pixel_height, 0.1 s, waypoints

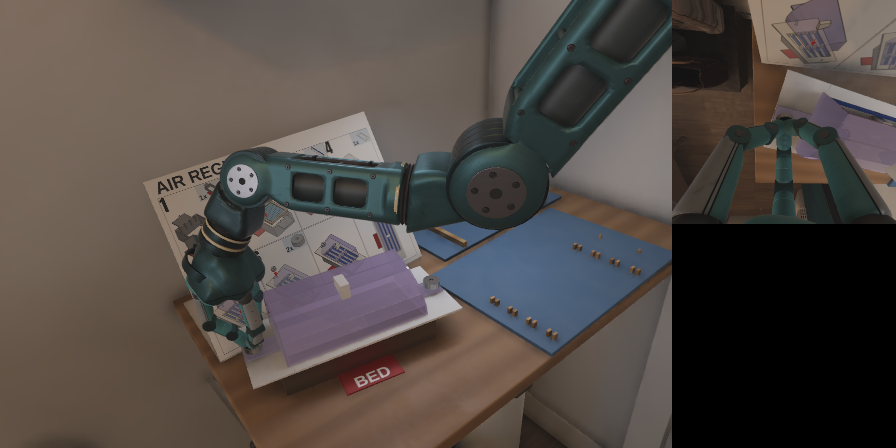R -177 443 491, 5 100 1, 99 -5 16, 0, tips 0 -6 151, 5 3 152, -6 3 152. Base. Camera 525, -6 49 87, 99 12 0

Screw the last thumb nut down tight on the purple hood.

R249333087500480499500t500506497i490494494m510494495 B500500500
